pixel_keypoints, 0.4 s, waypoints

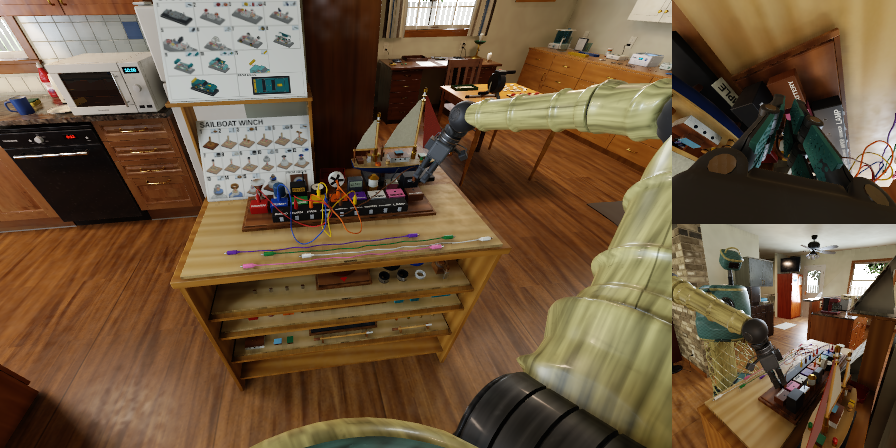R 306 -175 974, -30 60 74, -53 54 -65, 11. Base. Head -29 39. Camera 620, -1 -77 -64

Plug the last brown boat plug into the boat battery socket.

R604397521585434515583438523 B500500501
